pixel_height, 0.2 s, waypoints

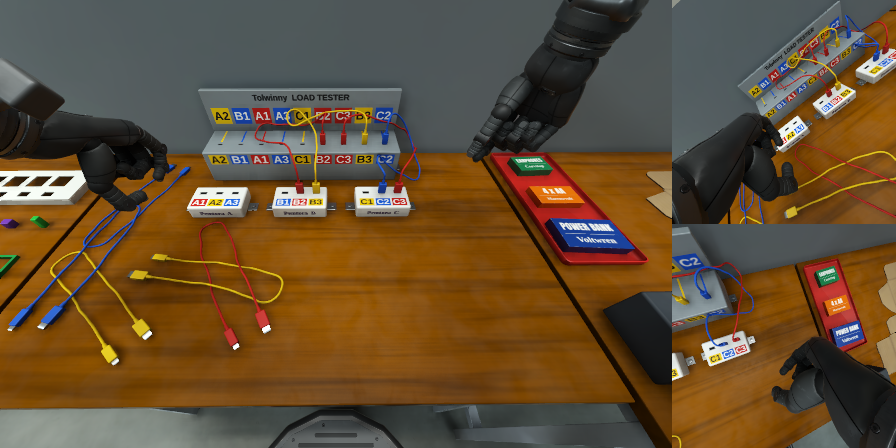R 214 214 324, -52 81 -27, 63 58 52, 10, tips 15 29 124, 15 65 125, 6 43 74, -10 40 66, -21 39 60. L -262 243 266, 10 100 0, -12 1 -99, 15, tips 17 -25 107, 17 -68 107, 7 -43 74, -10 -40 66, -21 -40 59. Base. Head 0 36. Camera 423, 0 76 64, 100 0 0

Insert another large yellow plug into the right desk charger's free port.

R507164211487513507501t500500500i500500500m500500500r500500500l500500499 L142194179500501508501t500501500i501500500m500499499r500500500l500500500 B500500500 E499500
